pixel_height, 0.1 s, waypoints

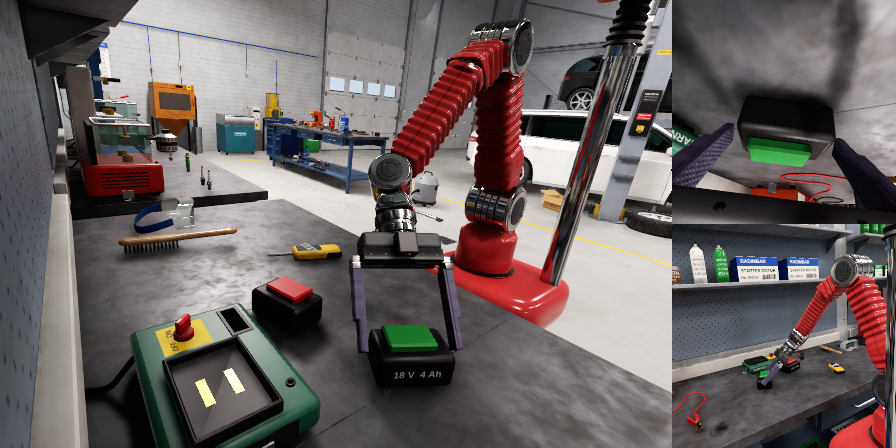R 131 312 412, 9 73 -68, 99 -1 12, 128. Camera 358, 2 32 95, 100 -7 0

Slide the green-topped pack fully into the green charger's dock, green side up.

R410349038500500500464
